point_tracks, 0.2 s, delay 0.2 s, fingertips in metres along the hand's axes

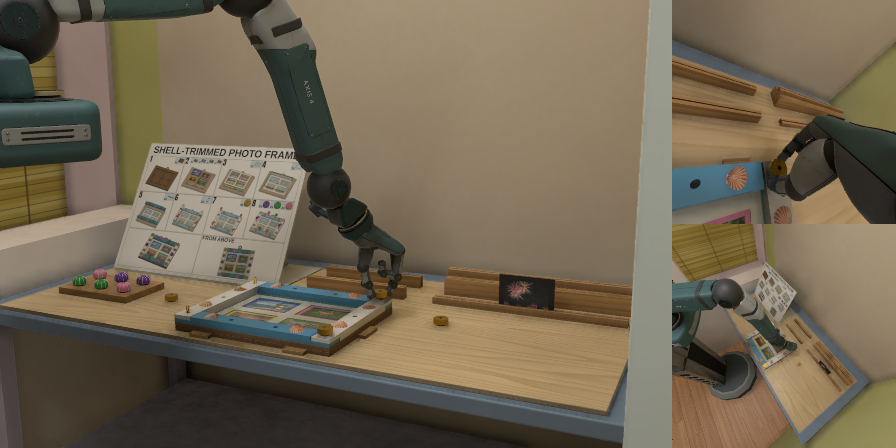R 82 122 1458, -3 96 28, 93 -8 36, 11, tips 14 28 124, 16 65 125, 7 45 65. Base. Camera 1259, -1 -98 -19
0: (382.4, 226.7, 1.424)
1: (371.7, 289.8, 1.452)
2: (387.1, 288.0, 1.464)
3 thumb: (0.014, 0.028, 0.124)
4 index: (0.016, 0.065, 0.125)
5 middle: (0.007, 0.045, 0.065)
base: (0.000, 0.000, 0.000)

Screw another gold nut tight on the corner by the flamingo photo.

0: (383.3, 226.9, 1.418)
1: (374.5, 290.2, 1.445)
2: (384.4, 289.3, 1.453)
3 thumb: (0.016, 0.031, 0.123)
4 index: (0.016, 0.062, 0.124)
